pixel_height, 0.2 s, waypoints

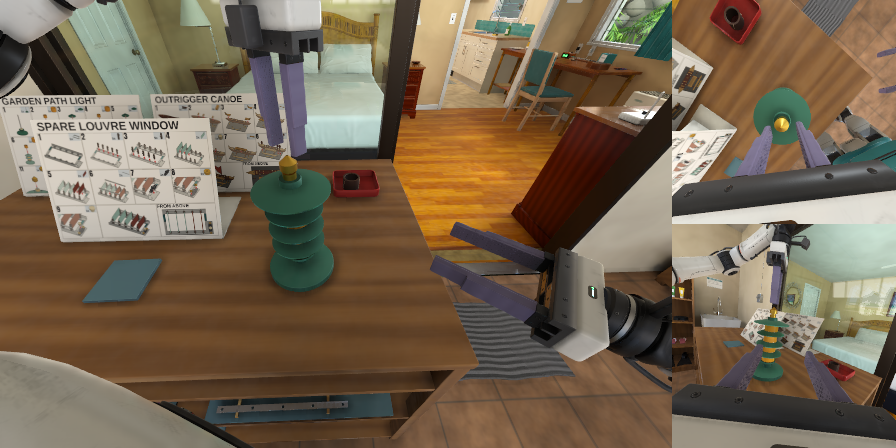R 171 267 246, -80 0 60, 60 0 80, 77. L -77 157 368, 0 100 0, 75 0 -67, 45. Base. Head 21 42. Camera 466, 0 67 75, 100 0 0

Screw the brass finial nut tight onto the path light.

L295136327500477500540 E499500
